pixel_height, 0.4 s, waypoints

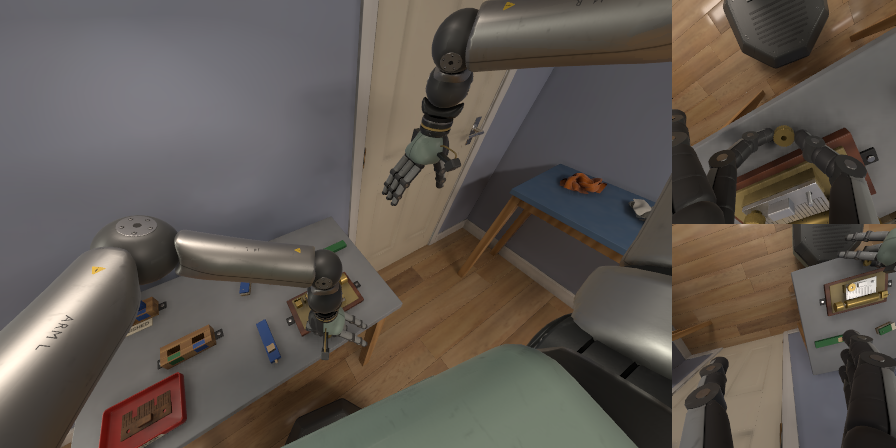R 205 346 466, 0 100 0, -94 0 -34, 126, tips 0 -75 145, 23 74 147, 0 74 147, -23 74 147. L -24 677 227, 0 100 0, -100 0 8, 22, tips 0 21 145, 23 -102 129, 0 -19 147, -23 -103 129. Base. Camera 697, 0 71 70, 100 0 0

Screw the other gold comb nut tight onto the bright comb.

R415188351500500500500 L327330035500502500482t500487495i500506505m500520492r500506505 B500500500
